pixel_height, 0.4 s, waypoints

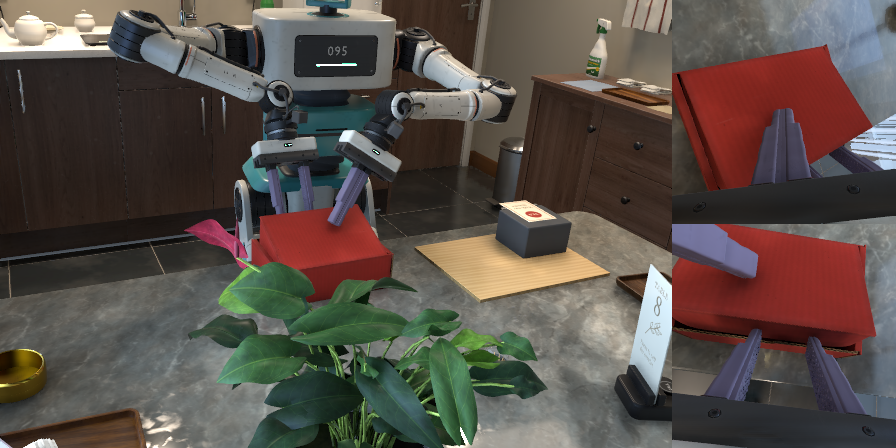R -52 558 1287, 22 86 -46, -91 0 -42, 52. L 28 533 1243, -41 79 -45, -82 -54 -21, 0. Base. Camera 660, 2 40 92, 100 -5 0

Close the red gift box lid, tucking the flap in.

R289211116506498495488 L332225107502500500500 B500500500
